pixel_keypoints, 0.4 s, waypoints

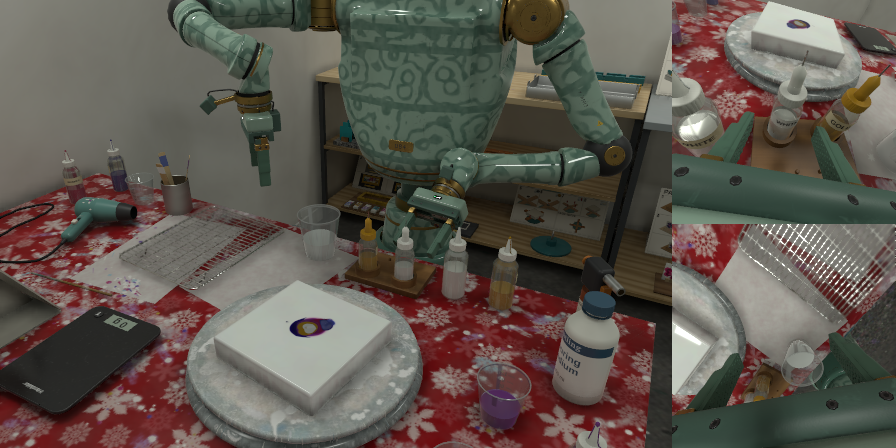R -149 -108 1053, 2 89 46, -28 -44 85, 100. L 157 42 1063, -53 77 -35, -78 -28 56, 68. Base. Camera 623, -2 -88 -47

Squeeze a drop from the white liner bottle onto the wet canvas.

R418328500 L613426497564482500608503494
